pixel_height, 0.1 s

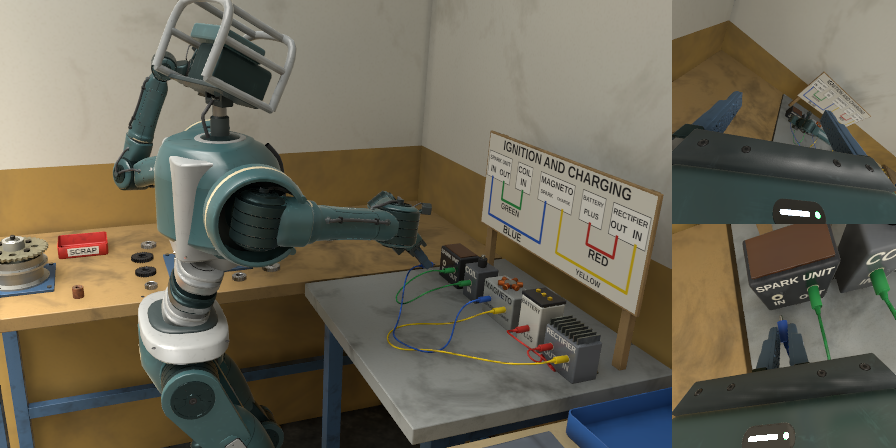R 251 678 1611, 58 79 21, 33 1 -94, 13. L -229 269 1758, 92 29 28, 38 -41 -83, 110. Base. Camera 732, 1 34 94, 100 -3 0

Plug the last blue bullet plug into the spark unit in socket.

R425261055499500500488 L243088463 B500500500
